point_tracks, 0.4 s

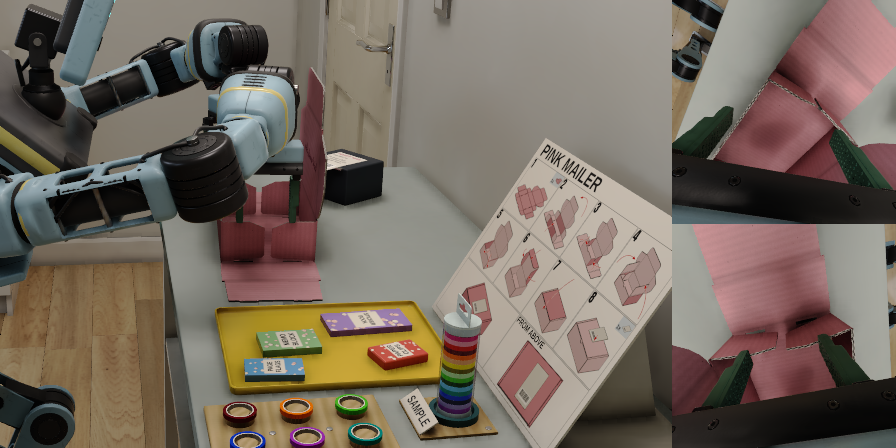R -114 -15 1596, -5 95 31, -99 0 -14, 75. L -171 -113 1764, -5 95 31, 84 -13 52, 110. Base. Camera 599, 5 -94 -33
0: (266.7, 141.8, 1.559)
1: (293.9, 213.7, 1.603)
2: (235.8, 213.6, 1.590)
10: (241.1, 94.4, 1.727)
11: (271.6, 157.1, 1.798)
12: (207.2, 163.9, 1.730)
base: (0.000, 0.000, 0.000)

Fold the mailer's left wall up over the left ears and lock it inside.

0: (266.0, 148.6, 1.564)
1: (293.6, 220.1, 1.607)
2: (235.3, 220.2, 1.594)
10: (241.7, 93.8, 1.734)
11: (270.8, 155.3, 1.809)
12: (208.3, 163.2, 1.737)
